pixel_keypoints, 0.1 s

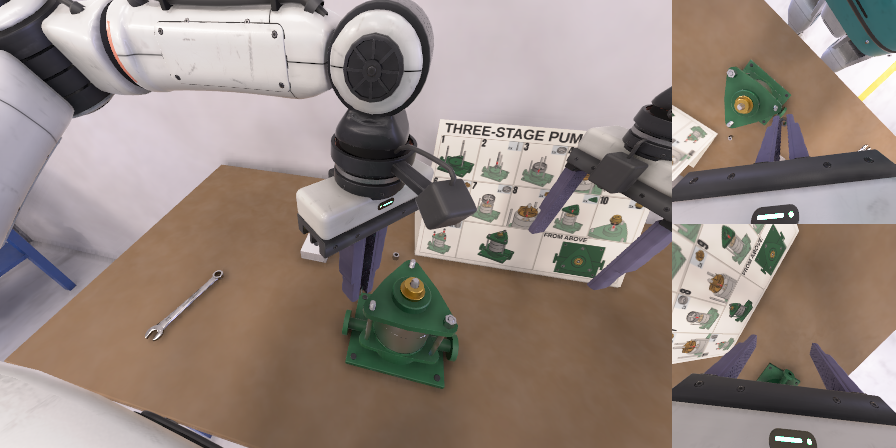R 349 40 400, 0 74 68, 21 66 -72, 100. L 29 81 351, -1 74 67, -82 38 -43, 12. Base. Head 21 43. Camera 480, 0 -74 -68

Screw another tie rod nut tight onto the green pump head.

R788439500 L548493478531602490543590476 B500500500
